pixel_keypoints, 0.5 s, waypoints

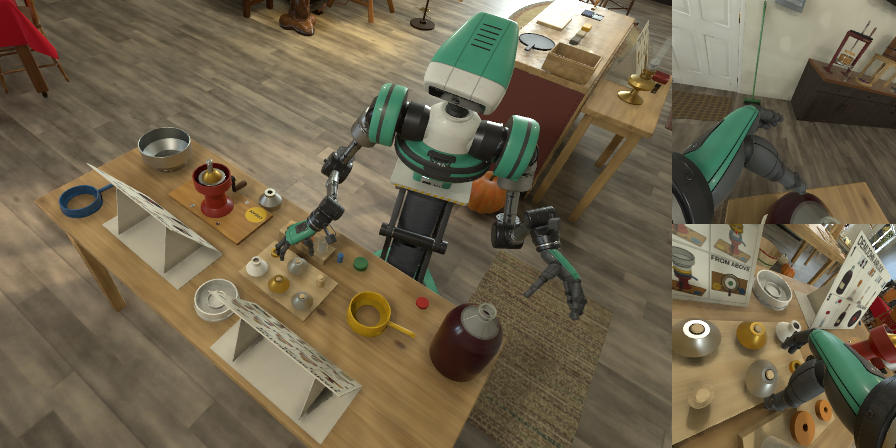R -131 101 1367, -10 67 74, -98 8 -20, 83, tips 15 -2 125, 24 95 125, 6 96 125, -10 40 66, -21 39 60. L 536 199 1020, -44 90 -5, -88 -41 26, 96, tips 15 12 123, 21 -106 124, 4 -106 125, -13 -107 122, -28 -104 102. Base. Camera 1182, 9 -66 -74

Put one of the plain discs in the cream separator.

R463529532477559531445563530t500500500i500499500m500500500r500500500l500500500 L732553500 B500500500
